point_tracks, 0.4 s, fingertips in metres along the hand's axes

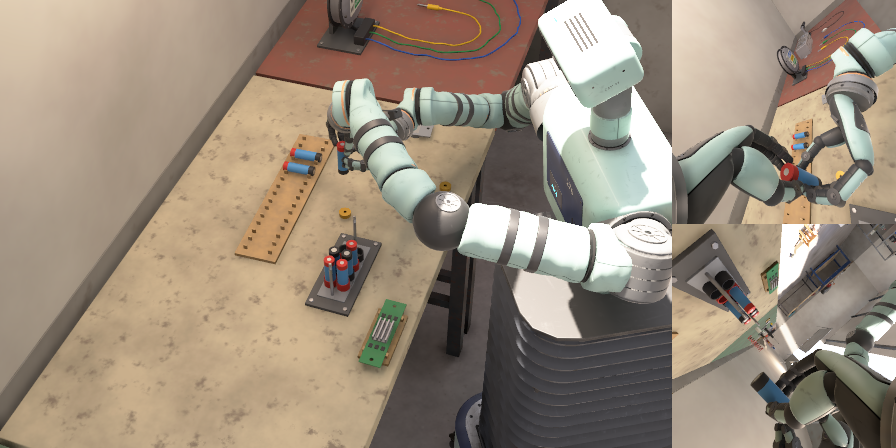R 20 -127 1820, -97 19 -13, 22 69 -68, 15, tips 12 25 104, 17 53 105, 3 53 105. L 14 -150 1796, 4 70 71, 38 65 -66, 23, tips 13 -22 105, 18 -57 106, 4 -57 105. Base. Camera 1422, -5 -70 -71
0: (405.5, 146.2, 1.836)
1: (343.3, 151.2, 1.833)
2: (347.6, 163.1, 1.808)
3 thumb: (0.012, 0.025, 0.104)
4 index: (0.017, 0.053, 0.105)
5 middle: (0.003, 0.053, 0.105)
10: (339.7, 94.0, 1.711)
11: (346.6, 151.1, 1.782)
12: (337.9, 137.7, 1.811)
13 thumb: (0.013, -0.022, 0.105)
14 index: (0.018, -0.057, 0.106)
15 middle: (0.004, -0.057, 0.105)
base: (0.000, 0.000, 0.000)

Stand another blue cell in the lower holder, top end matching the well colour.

0: (405.5, 146.1, 1.836)
1: (344.2, 153.6, 1.827)
2: (346.7, 160.5, 1.813)
3 thumb: (0.013, 0.042, 0.098)
4 index: (0.017, 0.040, 0.101)
5 middle: (0.004, 0.047, 0.103)
10: (339.5, 93.9, 1.710)
11: (344.2, 147.7, 1.789)
12: (339.8, 140.9, 1.803)
13 thumb: (0.013, -0.026, 0.105)
14 index: (0.018, -0.052, 0.105)
15 middle: (0.004, -0.051, 0.105)
